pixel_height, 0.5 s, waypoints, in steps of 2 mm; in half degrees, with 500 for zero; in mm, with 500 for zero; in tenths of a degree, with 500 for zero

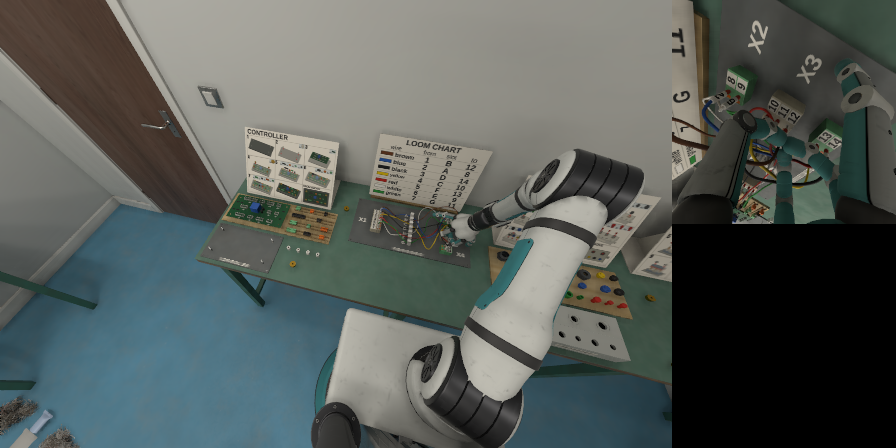R 458 854 514, -19 94 27, -67 8 -74, 1, tips 0 -9 132, 89 -29 145, 5 3 129, -5 8 135, -89 -29 145. Base. Camera 1760, 0 83 55, 100 0 0

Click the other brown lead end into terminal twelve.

R446234449500500500499t500513488i500500500m493494494r510485486l500500500 B500500500
